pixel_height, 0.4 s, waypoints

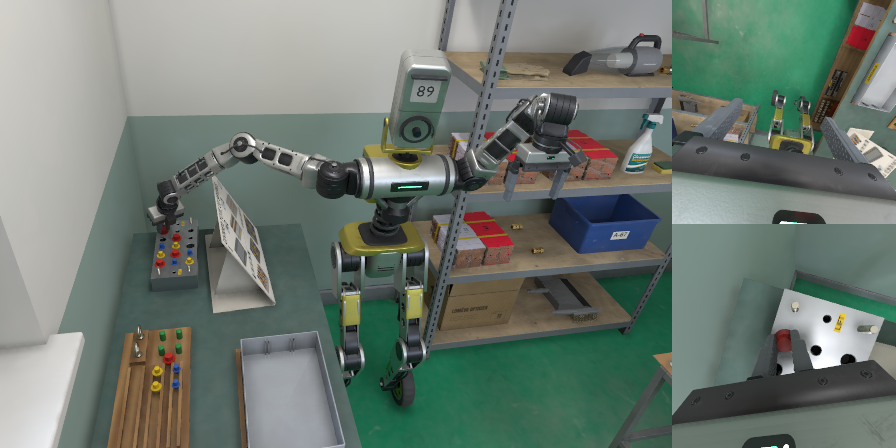R -535 1035 1462, -29 90 32, 74 0 67, 19. L 495 565 1016, 0 100 0, -98 0 -21, 110. Base. Camera 1109, 4 56 83, 100 -7 0

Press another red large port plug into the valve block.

R162226077502500501481 L529193546500500500500 B501500500
